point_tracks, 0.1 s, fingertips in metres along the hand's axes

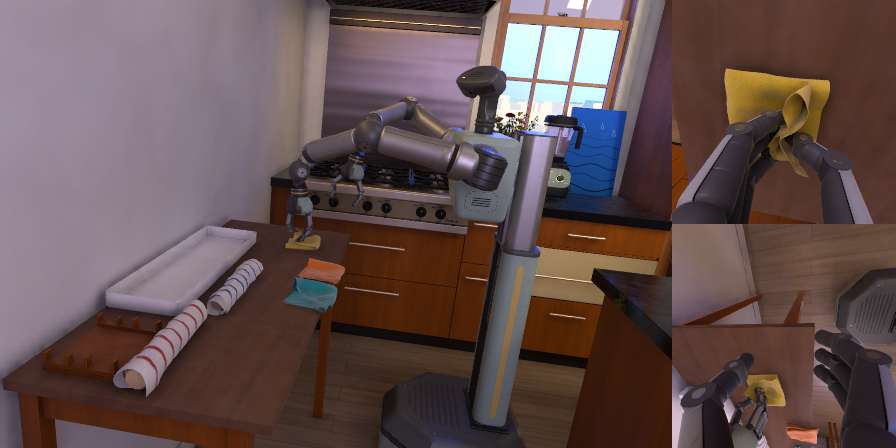R 34 -101 1919, -29 94 20, 95 30 -7, 70, tips 0 -45 145, 23 43 146, 0 43 146, -23 43 147. L -129 42 1735, 0 97 25, -100 -1 4, 0, tips 0 8 145, 23 1 145, 0 -9 149, -23 1 145. Base. Camera 545, 8 -96 -27
0: (352.2, 168.8, 1.895)
1: (332.7, 194.3, 1.923)
2: (354.2, 201.1, 1.916)
3 thumb: (0.000, -0.045, 0.145)
4 index: (0.023, 0.043, 0.146)
5 middle: (0.000, 0.043, 0.146)
6 ring: (-0.023, 0.043, 0.147)
10: (298.7, 202.2, 1.704)
11: (296.5, 234.7, 1.735)
12: (302.1, 234.8, 1.735)
13 thumb: (0.000, 0.008, 0.145)
14 index: (0.023, 0.001, 0.145)
15 middle: (0.000, -0.009, 0.149)
16 ring: (-0.023, 0.001, 0.145)
base: (0.000, 0.000, 0.000)

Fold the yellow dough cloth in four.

0: (352.3, 168.8, 1.895)
1: (332.7, 194.3, 1.922)
2: (354.2, 201.1, 1.916)
3 thumb: (0.000, -0.044, 0.145)
10: (298.7, 202.2, 1.704)
11: (291.0, 234.7, 1.736)
12: (307.6, 234.9, 1.734)
13 thumb: (0.000, 0.034, 0.144)
14 index: (0.023, -0.030, 0.147)
15 middle: (0.000, -0.028, 0.146)
16 ring: (-0.023, -0.029, 0.146)
